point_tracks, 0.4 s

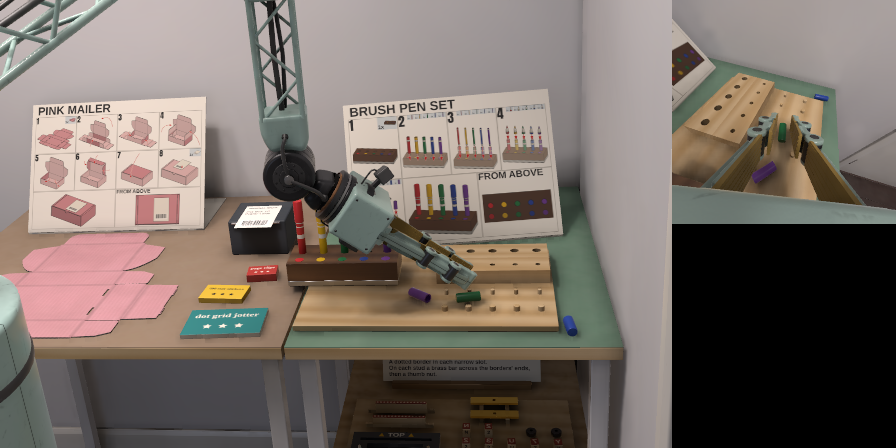R 208 79 1529, 84 50 23, 3 38 -93, 26. Base. Camera 1519, -9 -92 -38
0: (399.4, 234.9, 1.502)
1: (455.3, 264.0, 1.551)
2: (459.4, 275.4, 1.508)
base: (0.000, 0.000, 0.000)

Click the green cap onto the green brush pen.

0: (399.8, 239.1, 1.504)
1: (455.5, 268.2, 1.552)
2: (459.6, 278.9, 1.512)
